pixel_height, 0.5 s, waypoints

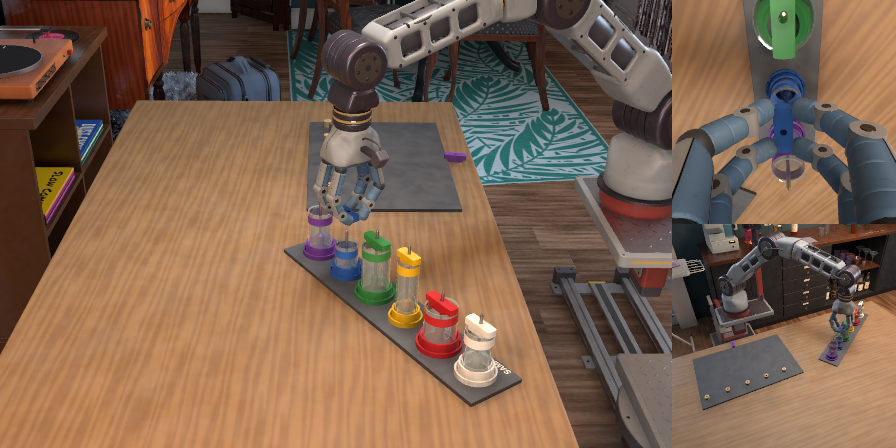R 27 647 1224, -1 100 1, -83 -1 -56, 11, tips 18 -14 146, 18 13 146, -18 13 146, -18 -14 147. Base. Camera 772, 1 48 88, 100 -1 0

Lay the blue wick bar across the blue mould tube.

R347215116499500501489t500510496i500485494m500483493r500517493 B500500500
